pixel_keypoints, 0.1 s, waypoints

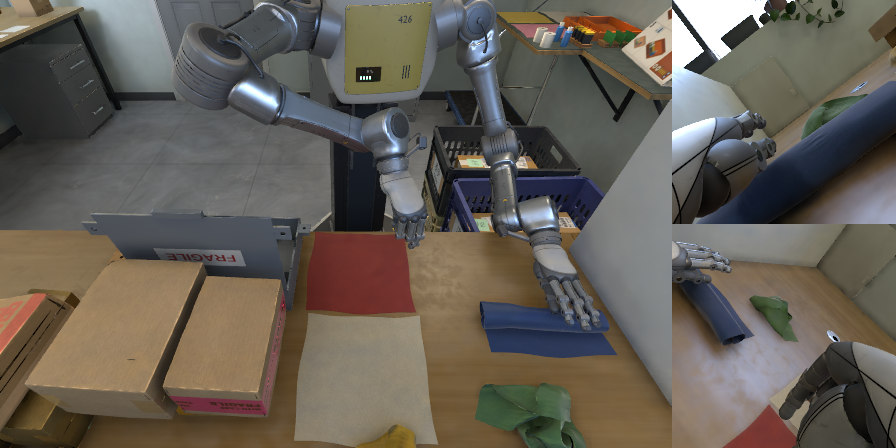R 155 24 767, 1 72 69, 33 65 -69, 23, tips 14 23 134, 16 78 135, 7 47 80, -11 43 71. L 466 194 767, -2 99 17, 5 -17 98, 39, tips 30 -105 101, 29 -155 104, 5 -165 110, -19 -156 105. Base. Camera 682, -1 -72 -69

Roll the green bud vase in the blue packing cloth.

R576452500564505500573525500t500499500i500500500m500500500r500500500 L713552506700622500712636509t500500500i500500500m500500500r500500500 B500500500
